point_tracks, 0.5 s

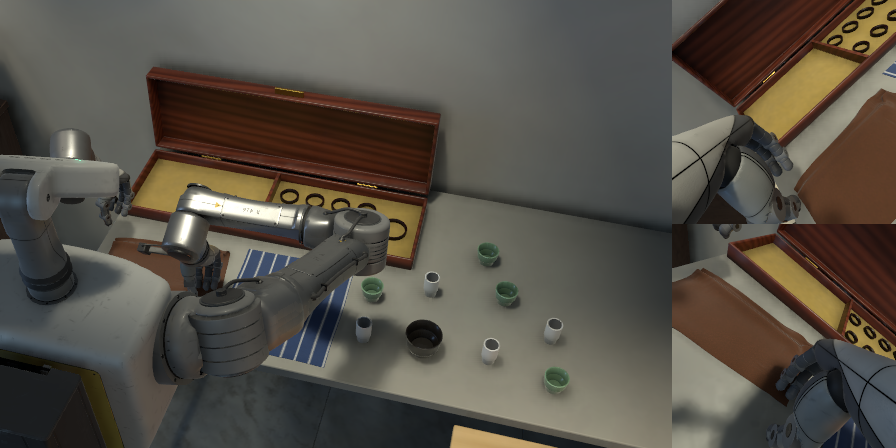R -294 142 1725, -7 85 52, 18 -51 84, 40, tips 14 23 134, 25 82 136, 6 78 135, -11 78 132. L -485 -20 1778, -10 83 55, -36 48 -80, 31, tips 15 -28 134, 25 -74 135, 6 -77 135, -11 -75 132. Base. Camera 1382, 2 -70 -72
0: (195.4, 242.5, 1.662)
1: (192.2, 297.9, 1.700)
2: (201.2, 281.6, 1.751)
3: (0.014, 0.023, 0.134)
4: (0.025, 0.082, 0.136)
5: (0.006, 0.078, 0.135)
6: (-0.011, 0.078, 0.132)
10: (111.1, 166.3, 1.712)
11: (107.1, 219.5, 1.757)
12: (120.6, 208.4, 1.798)
13: (0.015, -0.028, 0.134)
14: (0.025, -0.074, 0.135)
15: (0.006, -0.077, 0.135)
16: (-0.011, -0.075, 0.132)
base: (0.000, 0.000, 0.000)

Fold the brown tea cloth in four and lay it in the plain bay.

0: (203.4, 232.4, 1.638)
1: (200.7, 287.8, 1.680)
2: (209.6, 271.3, 1.728)
4: (0.025, 0.078, 0.136)
10: (120.2, 174.6, 1.704)
11: (113.3, 224.3, 1.761)
12: (131.8, 214.7, 1.794)
13: (0.015, -0.026, 0.134)
15: (0.006, -0.075, 0.136)
